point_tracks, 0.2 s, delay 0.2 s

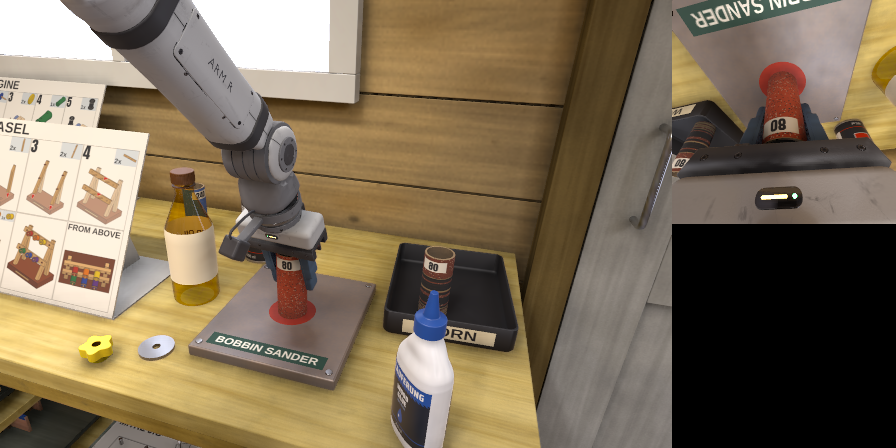R -62 78 658, 11 73 67, -92 -18 35, 44. Camera 418, 2 -91 -41
0: (277.1, 215.9, 0.578)
1: (312.6, 280.2, 0.647)
2: (274.9, 270.8, 0.669)

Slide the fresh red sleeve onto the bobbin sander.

0: (277.2, 214.7, 0.577)
1: (311.7, 278.8, 0.647)
2: (275.4, 270.0, 0.668)
